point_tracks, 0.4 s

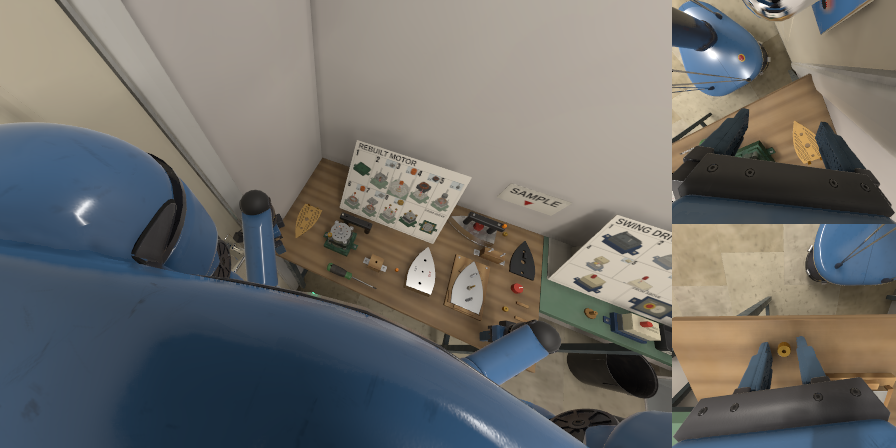R 522 388 798, 0 46 89, -97 -23 12, 36. L -208 49 813, 0 45 89, -47 -79 40, 94. Base. Camera 903, 0 -46 -89
0: (512.7, 336.6, 0.692)
1: (497.6, 340.0, 0.795)
2: (480.4, 335.3, 0.802)
10: (265.5, 221.3, 0.706)
11: (269.0, 224.2, 0.836)
12: (281.0, 251.0, 0.790)
base: (0.000, 0.000, 0.000)

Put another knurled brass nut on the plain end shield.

0: (512.7, 336.5, 0.692)
1: (493.2, 338.8, 0.797)
2: (484.7, 336.4, 0.800)
10: (265.5, 221.3, 0.706)
11: (269.0, 224.2, 0.836)
12: (280.9, 251.0, 0.790)
